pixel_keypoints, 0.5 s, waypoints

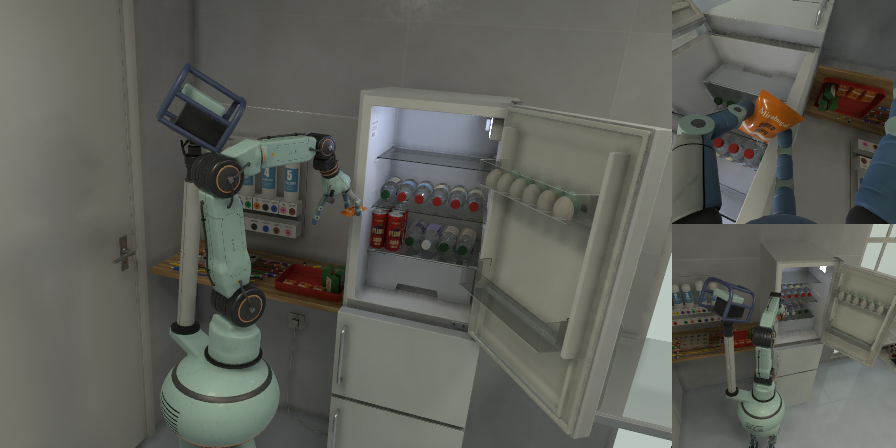R 35 -48 1614, 34 73 60, -73 -20 65, 96, tips 0 -45 147, 97 56 127, -8 6 147. Base. Camera 925, 7 -95 -31

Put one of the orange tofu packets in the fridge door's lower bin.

R497434500522481502498472498t500502500i500500499m501497499 B504492487
